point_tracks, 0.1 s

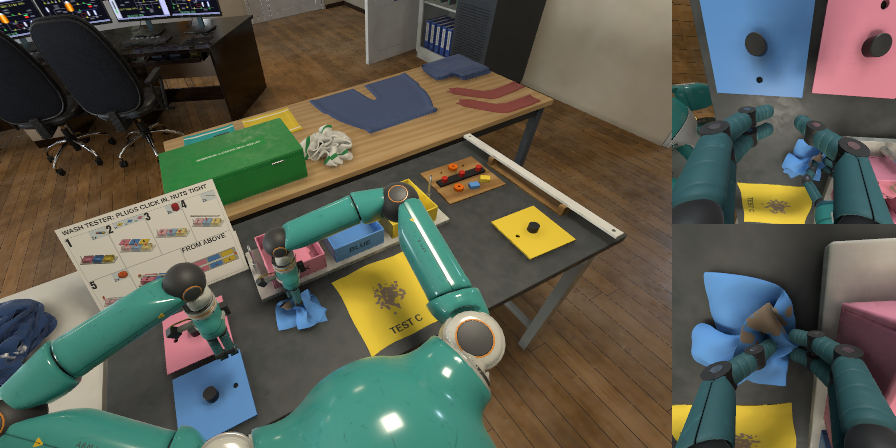R -117 209 974, 9 70 70, -43 -61 67, 13, tips 0 -17 145, 12 14 146, -12 13 146. L -250 269 777, 9 70 71, -43 -62 66, 22, tips 0 20 145, 12 -19 146, -12 -19 147. Base. Camera 850, -9 -70 -71
0: (286.2, 270.5, 0.889)
1: (296.3, 300.3, 0.963)
2: (292.3, 291.5, 0.985)
3: (0.000, -0.017, 0.145)
4: (0.012, 0.014, 0.146)
5: (-0.012, 0.013, 0.146)
10: (206.8, 313.8, 0.692)
11: (223.7, 332.9, 0.791)
12: (227.7, 348.5, 0.763)
13: (0.000, 0.020, 0.145)
14: (0.012, -0.019, 0.146)
15: (-0.012, -0.019, 0.147)
base: (0.000, 0.000, 0.000)

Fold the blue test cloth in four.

0: (285.8, 269.2, 0.891)
1: (297.0, 301.7, 0.958)
2: (290.6, 287.7, 0.994)
3: (0.000, -0.024, 0.145)
4: (0.012, 0.027, 0.147)
5: (-0.012, 0.027, 0.147)
10: (206.8, 313.6, 0.693)
11: (223.7, 332.7, 0.792)
12: (227.7, 348.3, 0.764)
14: (0.012, -0.020, 0.146)
